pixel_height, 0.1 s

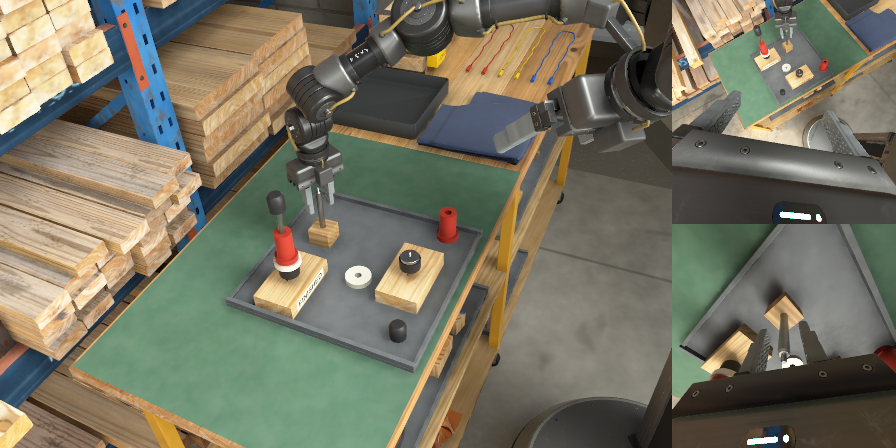R -113 867 1066, 0 100 0, 83 0 56, 40. L 204 422 610, -42 73 54, 90 24 37, 110. Camera 982, -6 66 75, 100 9 0

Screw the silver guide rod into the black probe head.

R319202116500500500460 L546136560500500500500
